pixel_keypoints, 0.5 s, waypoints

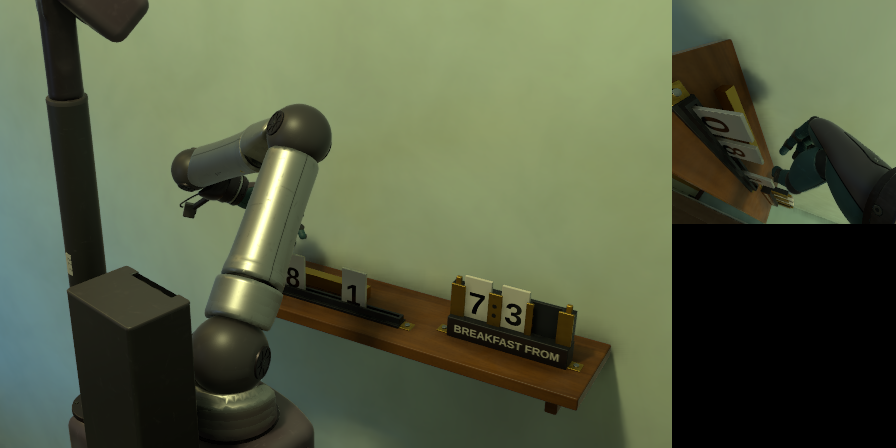R -77 24 1856, 65 76 -7, 51 -37 78, 9, tips 15 30 124, 15 65 126, 6 43 74, -10 40 66, -21 39 60. Camera 935, 0 -90 -43

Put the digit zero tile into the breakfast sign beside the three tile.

R386461524423535526429528523t500499501i500501500m500500500r500500500l501500499
